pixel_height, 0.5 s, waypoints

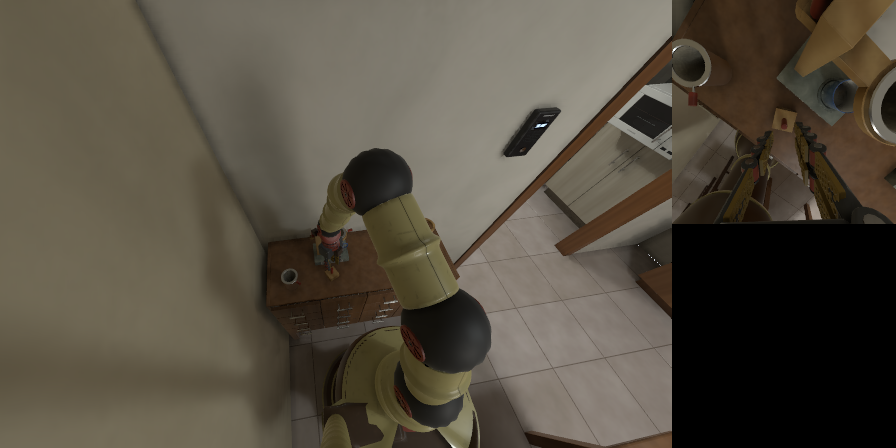R -15 891 439, 1 100 -1, 62 0 78, 34. Camera 1020, 0 81 59, 100 0 0

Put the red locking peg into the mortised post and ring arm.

R331267076500500501500
